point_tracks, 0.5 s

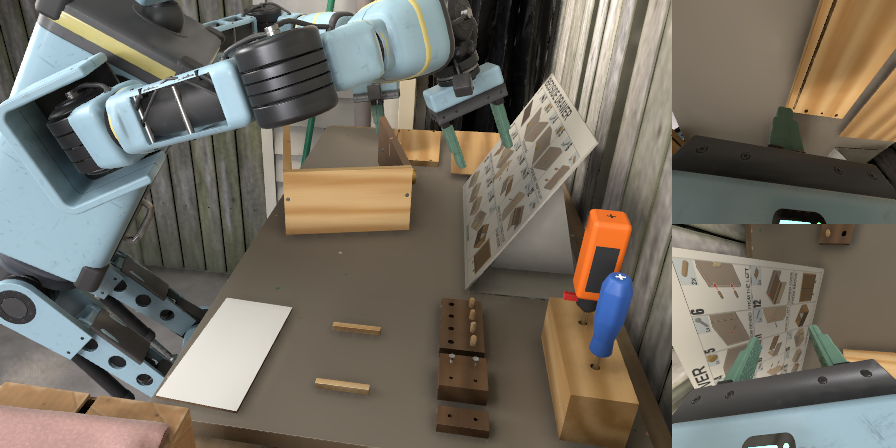R 233 -118 903, 39 83 39, -91 40 5, 68. L 110 -237 1424, 12 95 30, 98 -6 -21, 0. Base. Camera 551, 0 -89 -46
0: (458.8, 78.0, 0.856)
1: (507.7, 137.3, 0.900)
2: (456.3, 160.1, 0.905)
10: (374.3, 79.1, 1.388)
11: (383.2, 127.8, 1.422)
12: (375.2, 128.6, 1.426)
base: (0.000, 0.000, 0.000)

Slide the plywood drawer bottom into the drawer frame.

0: (449.8, 88.4, 0.935)
1: (483.4, 141.4, 1.006)
2: (453.7, 165.7, 0.964)
10: (389.6, 81.0, 1.389)
11: (400.3, 128.8, 1.426)
12: (394.0, 128.7, 1.440)
